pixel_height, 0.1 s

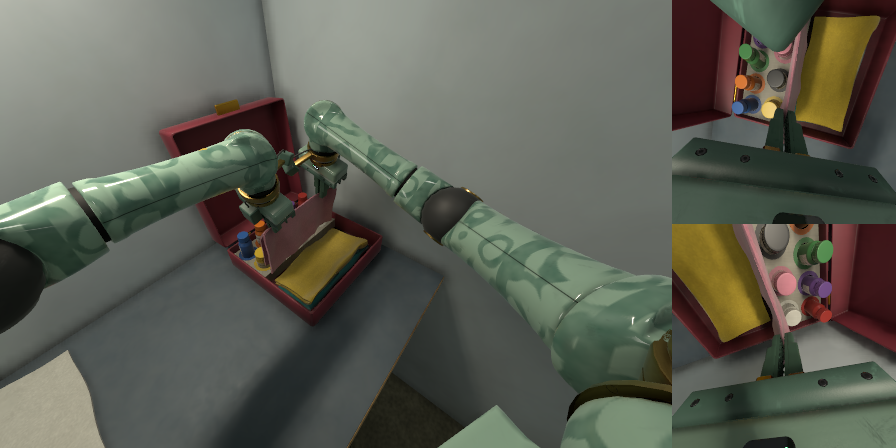R -39 382 559, -8 96 28, -77 -24 60, 4. L -137 380 425, -3 94 34, 77 24 -60, 4. Camera 564, 0 66 75, 100 0 0

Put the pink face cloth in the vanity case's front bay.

R321193177500500500497 L274227178500500501498
